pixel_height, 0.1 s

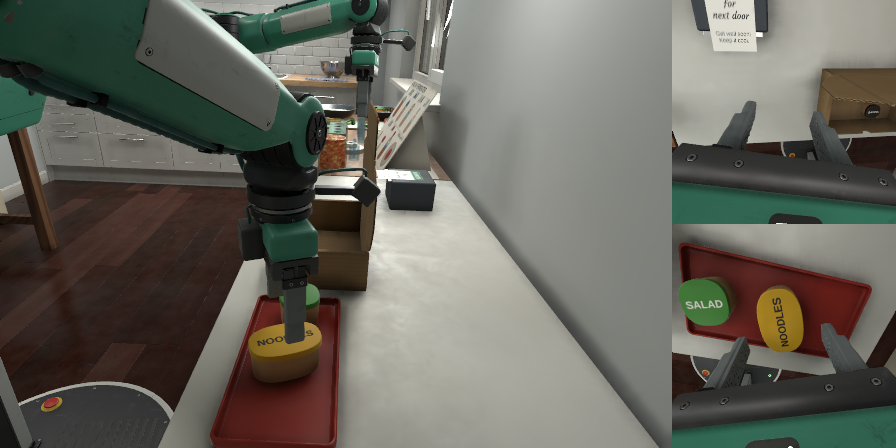R -49 286 394, 1 100 0, 35 0 -94, 80. L 69 139 939, 2 99 -11, -18 -10 -98, 60. Base. Camera 383, 2 41 91, 100 -4 0

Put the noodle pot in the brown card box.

R284310091500501500500 L363110244 B500500500
